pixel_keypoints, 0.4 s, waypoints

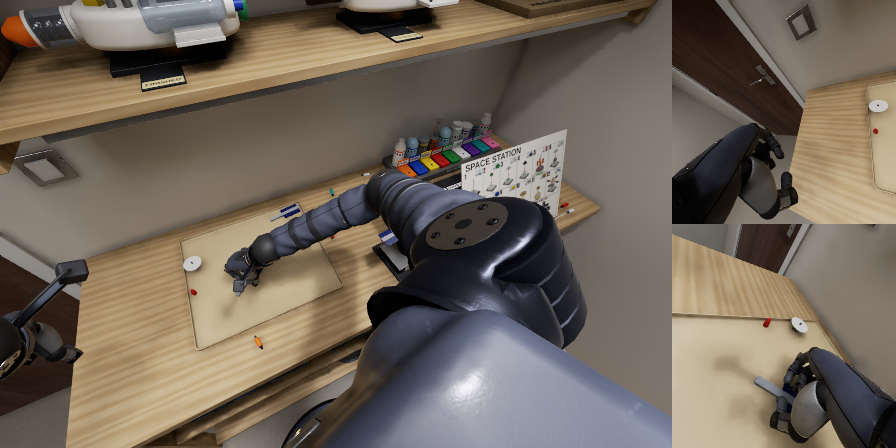R -267 167 815, -3 67 74, -92 -30 24, 10, tips 18 29 106, 18 65 108, 6 43 74, -10 40 66, -22 39 60. L -432 196 441, 0 62 78, 91 32 -26, 10, tips 18 -29 106, 18 -65 108, 7 -43 74, -10 -40 66, -21 -40 59. Base. Head -51 51. Camera 760, 0 -63 -78

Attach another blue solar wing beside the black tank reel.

R400558518412593517406590515t500505501i501492500m500500501r500500500l500500501 L157643500237690499222675501t500500500m500500499r500500500l500500498 B500500501
